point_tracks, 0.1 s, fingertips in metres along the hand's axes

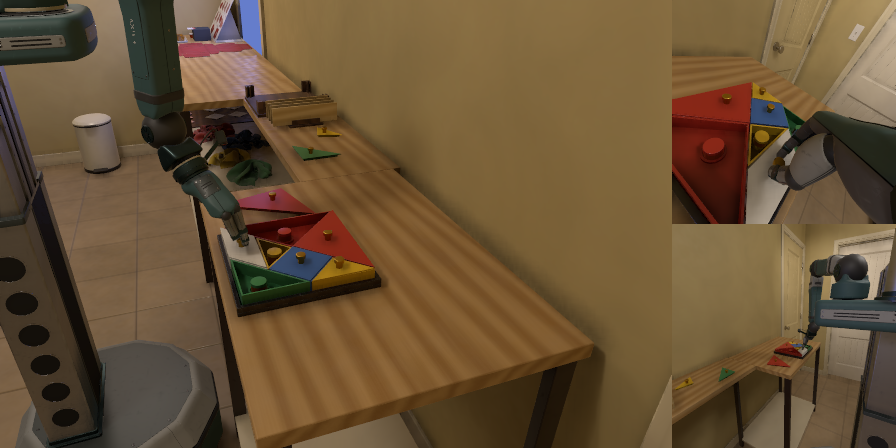R -179 24 941, 27 75 61, 53 41 -74, 5, tips 16 33 124, 16 61 125, 7 44 67. Base. Camera 532, -1 -88 -48
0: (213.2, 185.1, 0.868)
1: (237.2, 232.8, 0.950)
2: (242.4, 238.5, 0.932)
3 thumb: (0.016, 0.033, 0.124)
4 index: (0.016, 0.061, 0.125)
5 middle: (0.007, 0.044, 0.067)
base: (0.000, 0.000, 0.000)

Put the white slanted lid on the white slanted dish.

0: (214.0, 186.1, 0.866)
1: (238.3, 234.2, 0.947)
2: (242.5, 238.9, 0.932)
3 thumb: (0.016, 0.036, 0.123)
4 index: (0.017, 0.057, 0.124)
5 middle: (0.007, 0.044, 0.066)
base: (0.000, 0.000, -0.001)
